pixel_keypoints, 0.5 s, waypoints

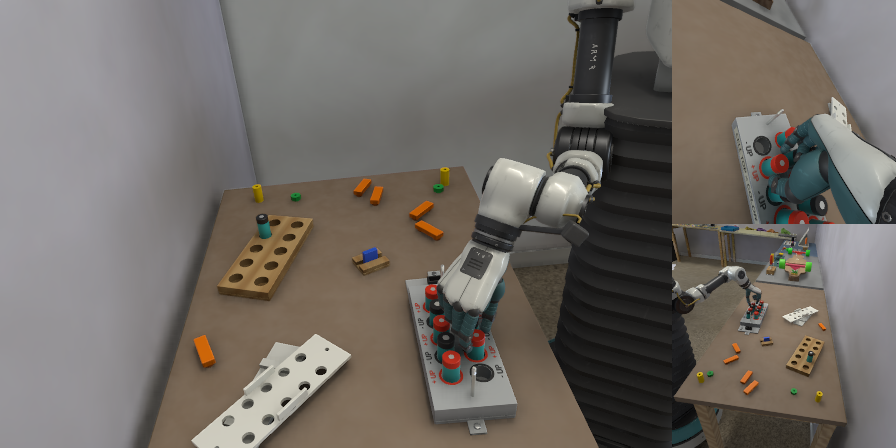R 208 164 799, 11 82 56, -69 47 -55, 20, tips 15 23 124, 15 72 126, 6 44 71, -10 41 61, -22 40 56. Base. Camera 667, -10 -83 -55

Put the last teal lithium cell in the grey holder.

R604522534613608527596624535t500500500i500500500m500500503r500500504l501500503 B500500500
